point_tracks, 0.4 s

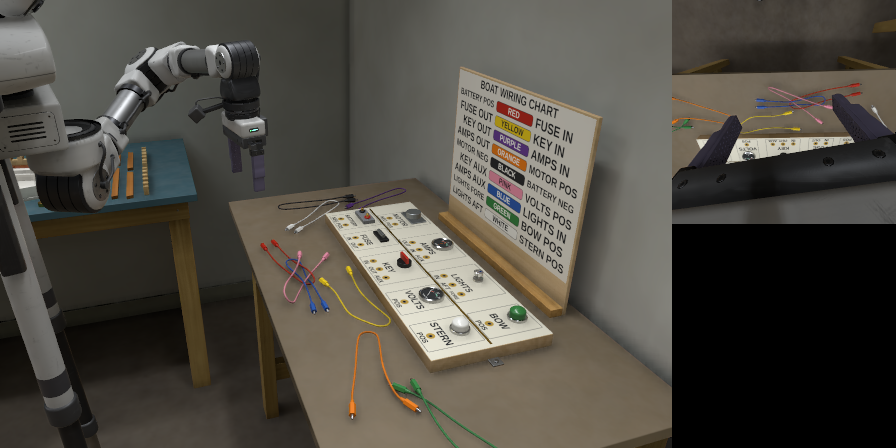R -176 -97 1152, 2 90 43, -49 -37 79, 110. Base. Camera 700, -1 -90 -43
0: (241.3, 114.9, 1.100)
1: (259.1, 184.7, 1.100)
2: (234.9, 164.7, 1.203)
base: (0.000, 0.000, 0.000)

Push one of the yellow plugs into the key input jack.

0: (243.1, 115.8, 1.101)
1: (260.6, 185.6, 1.101)
2: (236.3, 165.4, 1.204)
base: (0.088, -0.025, -0.149)
